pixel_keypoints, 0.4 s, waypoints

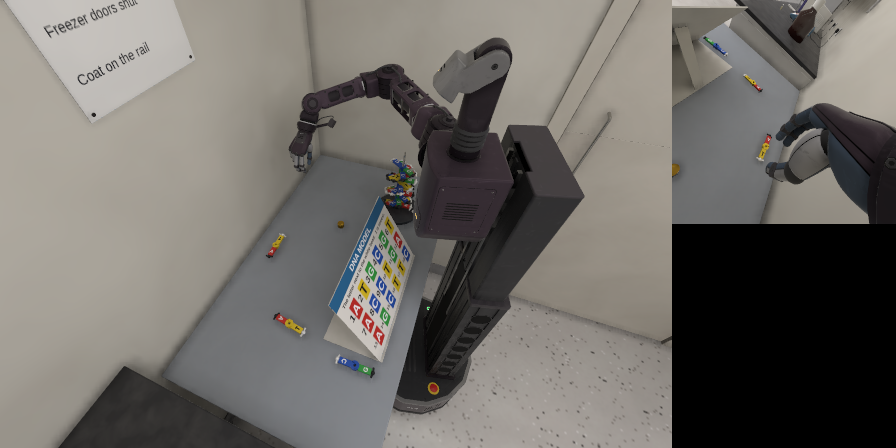R -105 -202 1083, 5 65 76, -47 68 -56, 30, tips 13 18 104, 20 60 106, 5 61 106, -8 34 55, -18 33 50. Base. Camera 1752, -5 -65 -76

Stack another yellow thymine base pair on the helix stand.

R454397529467432524452444530t500500500i500501500m500500500l500500500 B500500500
